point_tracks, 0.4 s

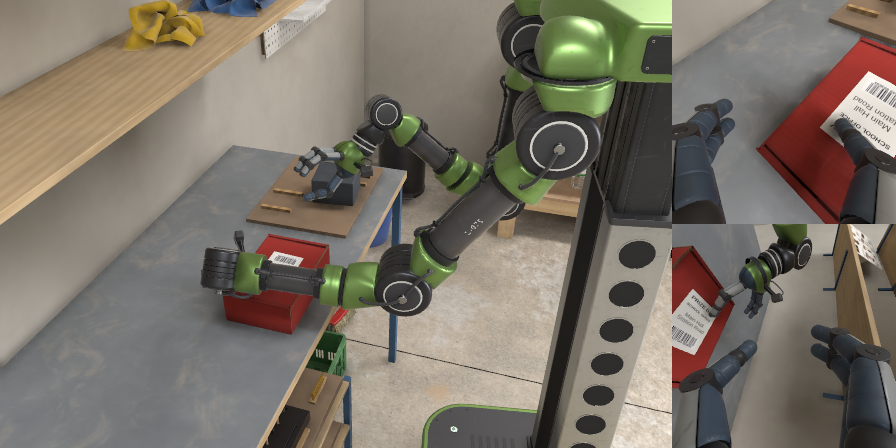R -64 -90 1480, -81 49 -34, -14 -71 -69, 59, tips 0 -39 145, 12 38 147, -12 37 147. L -226 116 1506, -35 16 92, 93 -7 36, 112, tips 0 66 145, 12 -63 146, -12 -63 147. Base. Camera 1026, -2 -83 -55
0: (349.5, 156.8, 1.520)
1: (308.9, 195.1, 1.507)
2: (302.6, 167.9, 1.452)
3: (0.000, -0.039, 0.145)
4: (0.012, 0.038, 0.147)
5: (-0.012, 0.037, 0.147)
10: (245.5, 269.9, 1.395)
11: (262.2, 272.5, 1.530)
12: (203.9, 278.1, 1.483)
13: (0.000, 0.066, 0.145)
14: (0.012, -0.063, 0.146)
15: (-0.012, -0.063, 0.147)
base: (0.000, 0.000, 0.000)

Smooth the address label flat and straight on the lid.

0: (349.2, 157.0, 1.520)
1: (308.6, 195.5, 1.507)
2: (302.3, 168.1, 1.452)
5: (-0.012, 0.038, 0.147)
10: (253.3, 258.8, 1.426)
11: (268.1, 262.6, 1.560)
12: (212.2, 267.5, 1.513)
13: (0.000, 0.064, 0.145)
